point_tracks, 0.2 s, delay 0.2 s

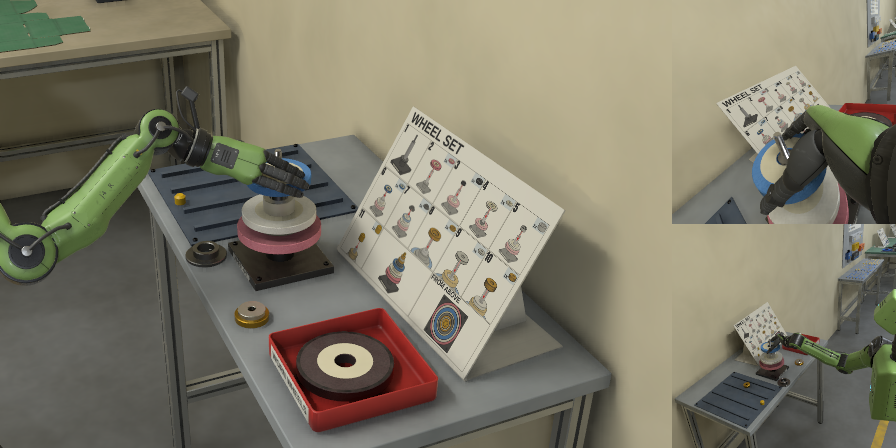R -101 -94 1646, 56 23 80, 76 25 -60, 96, tips 15 -12 123, 20 91 128, 4 111 124, -13 109 121. Base. Camera 930, 2 -86 -50
0: (232.3, 149.2, 1.550)
1: (253.3, 161.9, 1.680)
2: (301.4, 176.6, 1.611)
3: (0.015, -0.012, 0.123)
4: (0.020, 0.091, 0.128)
5: (0.004, 0.111, 0.124)
6: (-0.013, 0.109, 0.121)
base: (0.000, 0.000, 0.000)

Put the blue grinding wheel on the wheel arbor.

0: (233.7, 164.5, 1.562)
1: (255.5, 176.5, 1.689)
2: (298.8, 189.4, 1.629)
3: (0.013, 0.012, 0.127)
4: (0.019, 0.091, 0.128)
5: (0.005, 0.095, 0.126)
6: (-0.011, 0.096, 0.124)
